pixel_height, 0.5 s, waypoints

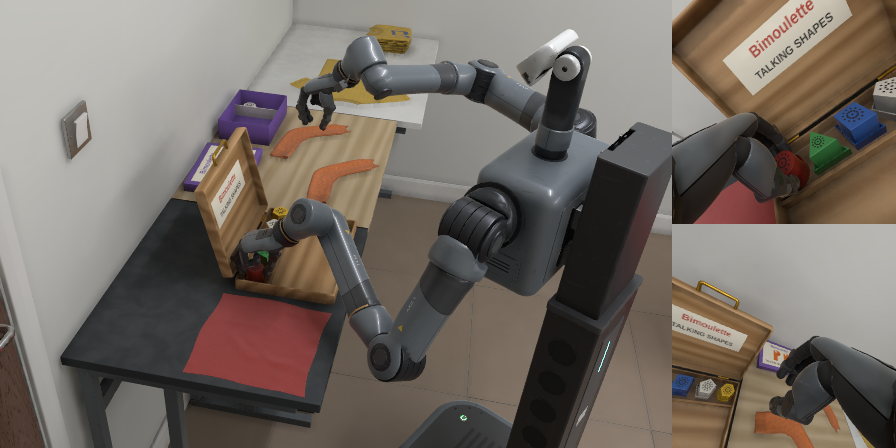R -8 802 1542, -4 100 3, -84 -5 54, 27, tips 17 25 124, 25 69 125, 6 68 124, -13 41 67. L -130 1059 1300, -11 99 5, 98 11 -18, 32, tips 17 -21 124, 26 -70 125, 6 -70 125, -14 -43 56. Base. Camera 1102, 3 58 81, 100 -5 0

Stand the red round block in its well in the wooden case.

R314120300500500500499t500500500i500499500m500500500r500500500 L255267042500500500505t500503500i500497500m500498501r500500500 B500500500
